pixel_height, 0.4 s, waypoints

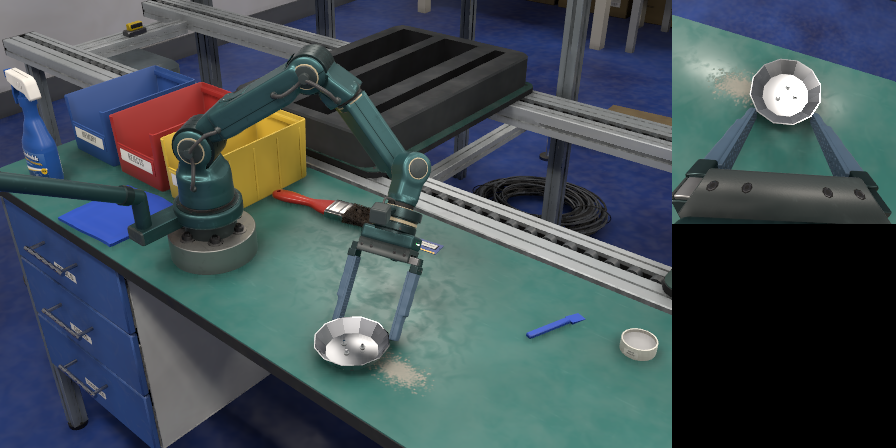R 21 699 874, -30 79 -53, -87 0 50, 80. Camera 718, -2 52 85, 100 3 0

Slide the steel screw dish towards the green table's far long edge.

R365327019499500500500
